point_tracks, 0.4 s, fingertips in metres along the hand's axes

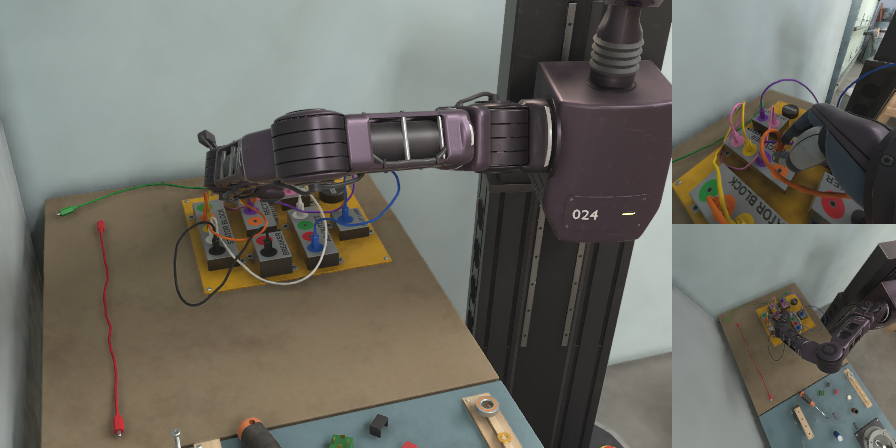R -142 -58 1449, -32 34 88, 86 -29 43, 0, tips 11 31 104, 13 49 106, 5 38 52, -8 36 47, -18 35 42. Base. Camera 829, -1 -84 -55
0: (270.5, 161.4, 1.343)
1: (247.6, 191.3, 1.445)
2: (258.2, 188.2, 1.453)
3 thumb: (0.011, 0.031, 0.104)
4 index: (0.013, 0.049, 0.106)
5 middle: (0.005, 0.038, 0.052)
6 ring: (-0.008, 0.036, 0.047)
7 little: (-0.018, 0.035, 0.042)
base: (0.000, 0.000, 0.000)

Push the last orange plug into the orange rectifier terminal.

0: (270.7, 162.5, 1.345)
1: (247.7, 192.0, 1.447)
2: (258.1, 188.9, 1.455)
3 thumb: (0.014, 0.042, 0.100)
4 index: (0.015, 0.037, 0.101)
7 little: (-0.018, 0.034, 0.043)
